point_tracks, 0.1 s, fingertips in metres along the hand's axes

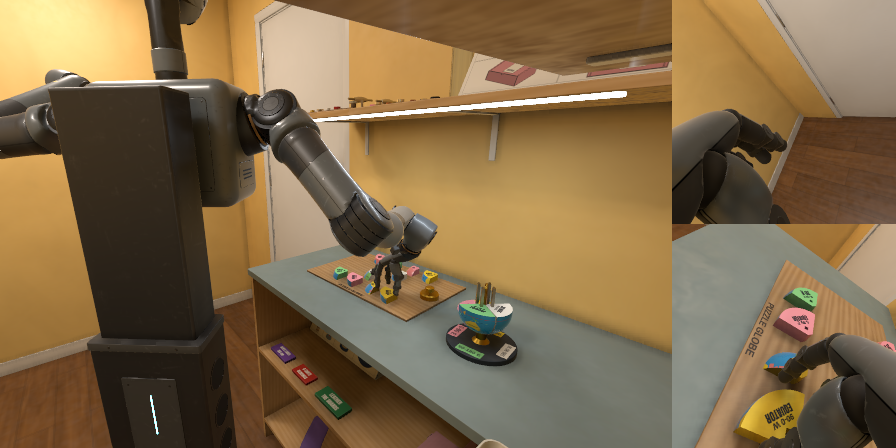R 166 196 1015, 1 98 17, -50 -15 85, 87, tips 17 22 124, 28 96 125, 6 153 101, -17 98 121. L -756 -244 1108, 2 97 25, -6 25 -97, 96, tips 17 13 122, 29 -106 123, 6 -107 125, -18 -107 121. Base. Camera 495, -1 -97 -25
0: (390.2, 248.9, 0.994)
1: (401.0, 292.7, 0.970)
2: (378.7, 281.8, 1.061)
3 thumb: (0.017, 0.022, 0.124)
4 index: (0.028, 0.096, 0.125)
5 middle: (0.006, 0.153, 0.101)
6 ring: (-0.017, 0.098, 0.121)
10: (101.3, 112.0, 1.078)
11: (95.3, 150.5, 1.052)
12: (120.3, 149.3, 1.164)
13 thumb: (0.017, 0.013, 0.122)
14 index: (0.029, -0.106, 0.123)
15 middle: (0.006, -0.107, 0.125)
16 ring: (-0.018, -0.107, 0.121)
base: (0.000, 0.000, 0.000)

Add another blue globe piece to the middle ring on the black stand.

0: (389.3, 253.4, 0.998)
1: (400.2, 297.2, 0.973)
2: (377.9, 285.9, 1.064)
3 thumb: (0.017, 0.021, 0.124)
6 ring: (-0.017, 0.099, 0.122)
10: (101.4, 112.1, 1.079)
11: (95.4, 150.5, 1.052)
12: (120.4, 149.3, 1.164)
